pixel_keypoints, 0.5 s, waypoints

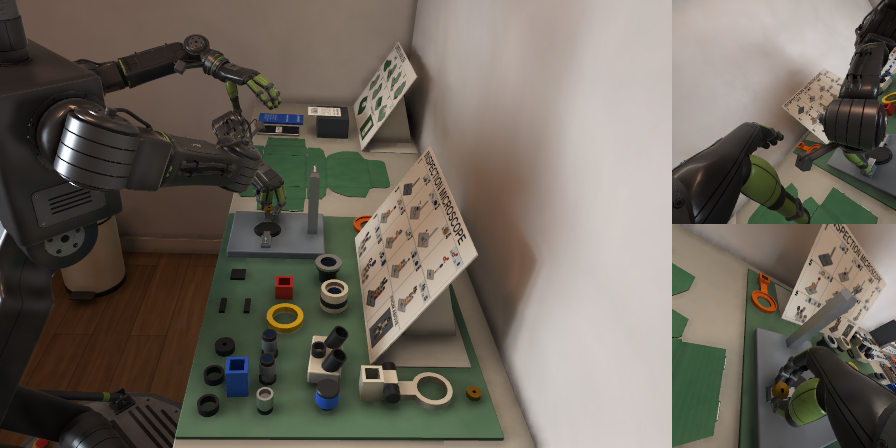R -171 -43 1381, -6 84 54, 87 30 -38, 18, tips 16 31 124, 24 63 125, 6 64 125, -10 43 56, -22 42 51. L -208 -290 1395, 39 88 28, -79 17 58, 96, tips 15 12 123, 21 -106 124, 4 -106 125, -13 -107 122, -28 -104 102. Base. Camera 778, 6 -84 -54

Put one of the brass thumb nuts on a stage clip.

R432410500424469501441478498t500495500i500505500m500505500r500500501l500500500 L398264500403340500435321500 B500500500
